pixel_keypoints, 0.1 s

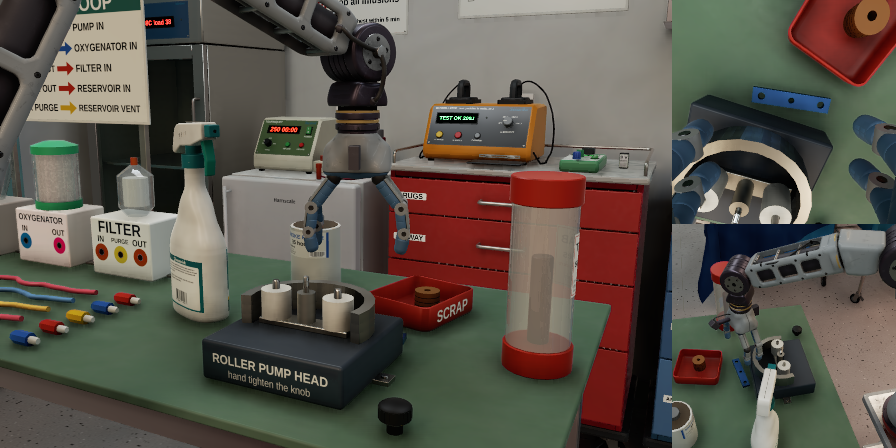R 30 22 921, 0 98 20, 99 2 -12, 103, tips 18 -60 147, 18 59 147, -18 59 147, -18 -60 147. Base. Camera 352, 0 -98 -20

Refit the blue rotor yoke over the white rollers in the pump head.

R528397514482518531577529497t500491500i500511500m500511500r500489500 B500500500
